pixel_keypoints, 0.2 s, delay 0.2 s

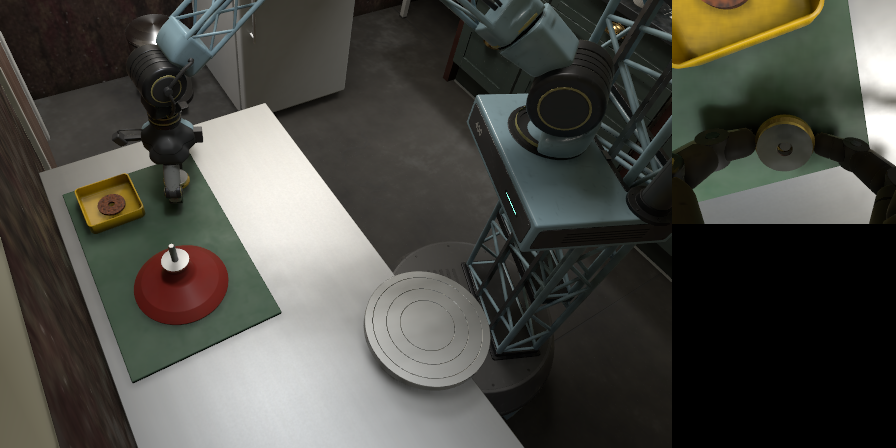R -341 -90 1137, -10 61 79, -16 -79 59, 50, tips 0 -37 160, 30 125 157, 0 36 162, -30 125 157. Camera 892, 8 -61 -79

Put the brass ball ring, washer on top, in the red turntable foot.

R333372494341447498341420490t500503500i500488510m500492498r500488509
